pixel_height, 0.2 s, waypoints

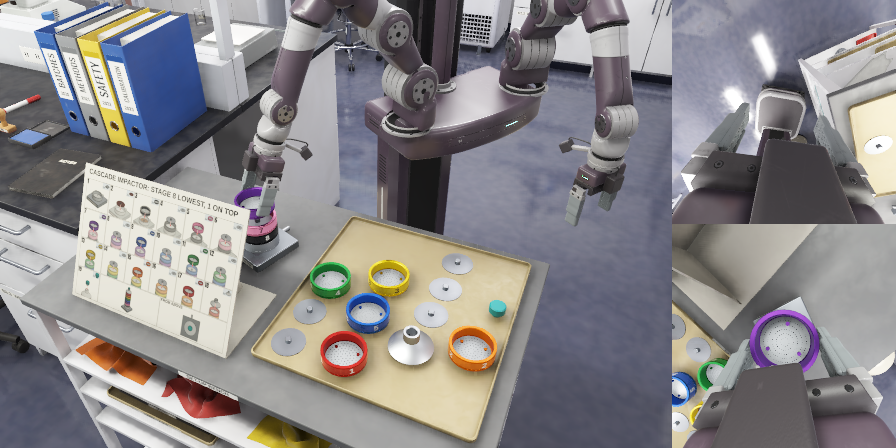R -212 731 1020, -32 93 -17, -47 0 88, 90. L 538 770 990, 0 100 0, -87 0 -49, 94. Base. Camera 877, -2 62 78, 100 4 0

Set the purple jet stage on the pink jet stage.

R256207122500499500491 L588210107500500500500 B500500501
